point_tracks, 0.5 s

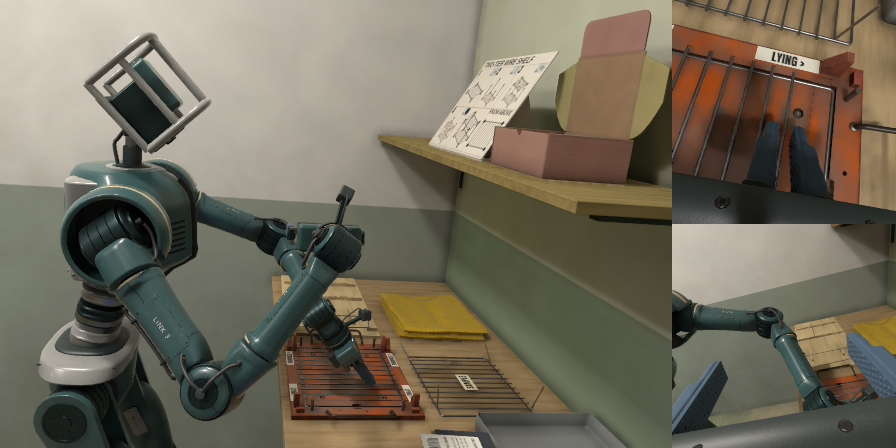R -28 13 1103, -15 -13 98, 99 6 16, 110. L 79 369 1343, 56 79 25, 13 22 -97, 12. Base. Camera 691, 9 -97 -21
0: (329.1, 239.2, 0.985)
1: (287.3, 227.6, 1.092)
2: (353.1, 231.2, 1.113)
10: (339.8, 340.8, 1.313)
11: (369.3, 381.0, 1.328)
12: (366.8, 374.5, 1.359)
base: (0.000, 0.000, 0.000)

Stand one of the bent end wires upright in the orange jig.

0: (329.1, 239.1, 0.985)
1: (287.3, 227.5, 1.093)
2: (353.0, 231.1, 1.113)
10: (336.2, 311.9, 1.394)
11: (364.4, 349.8, 1.409)
12: (362.1, 344.3, 1.440)
